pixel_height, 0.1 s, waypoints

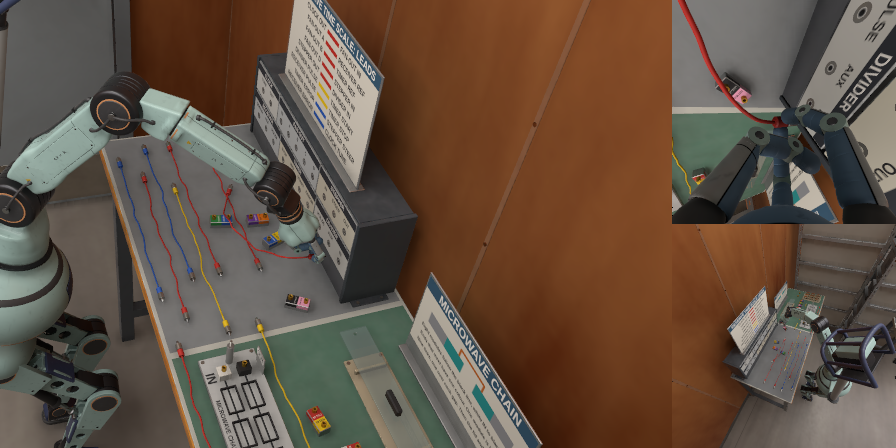R 150 1281 1249, 45 89 10, 87 -46 17, 17, tips 0 28 100, 10 -1 142, -11 2 141. Base. Camera 1418, 11 68 72, 99 -16 0

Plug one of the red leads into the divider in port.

R316258120499493499485t500500500i482498490m517496490 B499500500
